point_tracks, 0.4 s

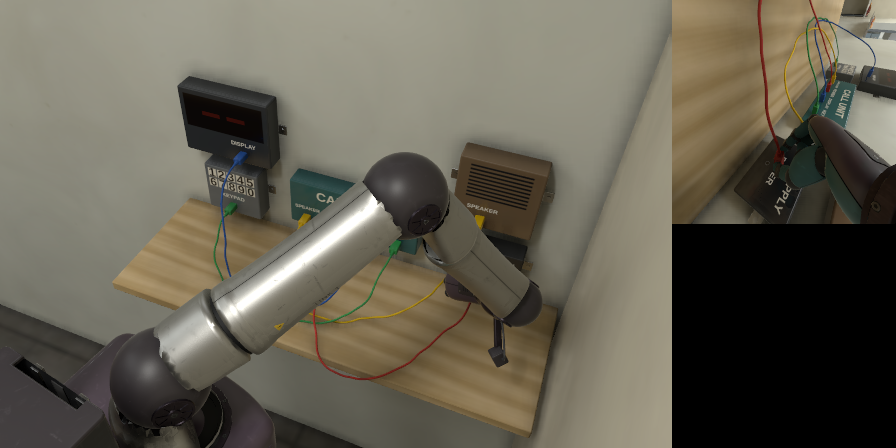R 266 112 1208, 45 -5 89, -89 -9 44, 5, tips 15 32 124, 16 60 125, 7 45 64, -10 42 57, -22 42 52. Base. Camera 990, 1 -74 -67
0: (457.7, 291.4, 1.101)
1: (481.9, 283.0, 1.203)
2: (468.8, 281.3, 1.214)
3: (0.015, 0.032, 0.124)
4: (0.016, 0.060, 0.125)
5: (0.007, 0.045, 0.064)
6: (-0.010, 0.042, 0.057)
7: (-0.022, 0.042, 0.052)
base: (0.000, 0.000, 0.000)

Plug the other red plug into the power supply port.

0: (459.5, 297.0, 1.119)
1: (481.8, 289.3, 1.222)
2: (471.5, 288.0, 1.231)
3: (0.015, 0.039, 0.122)
4: (0.017, 0.053, 0.123)
6: (-0.010, 0.043, 0.056)
7: (-0.021, 0.042, 0.052)
